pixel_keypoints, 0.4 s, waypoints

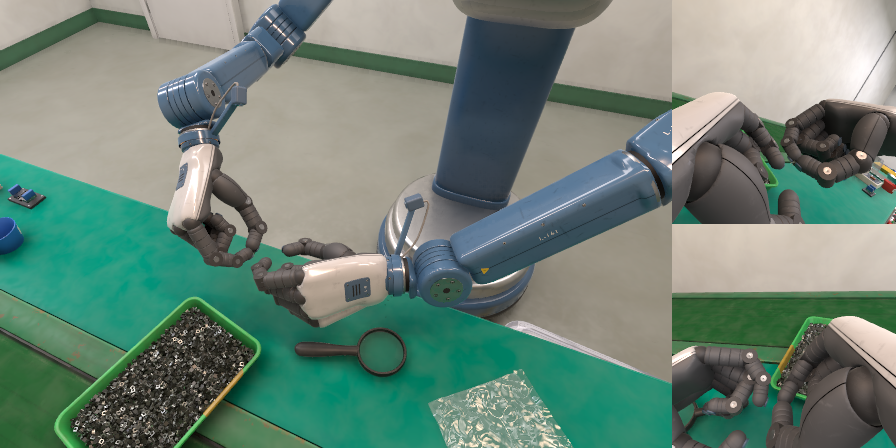R -138 52 657, 59 72 35, -48 67 -57, 0, tips 25 56 155, 26 75 157, 9 64 89, -14 61 80, -31 59 73. L -107 54 669, -78 -19 60, 62 -36 70, 16, tips 24 -41 154, 24 -93 157, 9 -62 105, -14 -57 94, -31 -56 85. Camera 652, -3 -67 -74

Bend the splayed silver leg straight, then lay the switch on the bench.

R365465500421537502412554498t503515491i501493497m500500500r499500500l500500501 L491576498443542495429553501t500501500i500500500m500500500r500500499l500500500
